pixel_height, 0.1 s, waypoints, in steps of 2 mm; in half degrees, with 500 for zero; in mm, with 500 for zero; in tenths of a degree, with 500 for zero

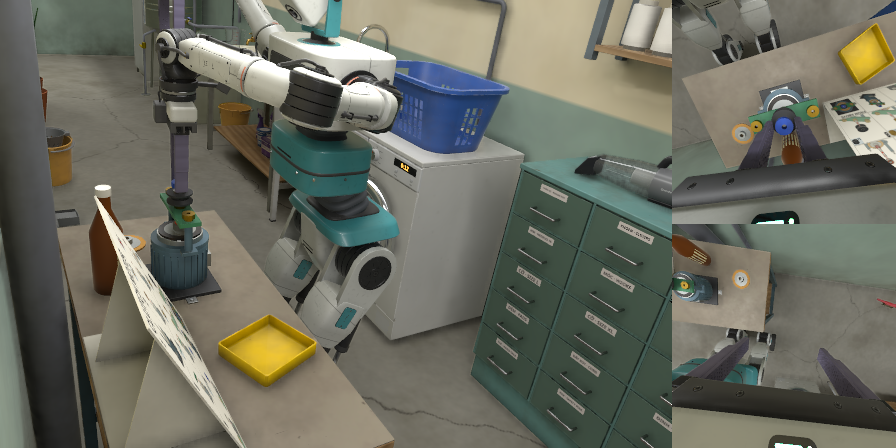R -390 227 1462, 0 100 0, -48 0 88, 128. L -264 432 1038, 0 100 0, 37 0 -93, 40. Base. Camera 1432, 5 43 90, 99 -11 0

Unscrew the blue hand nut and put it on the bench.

R170037603 L179180500500552500460 B501500500
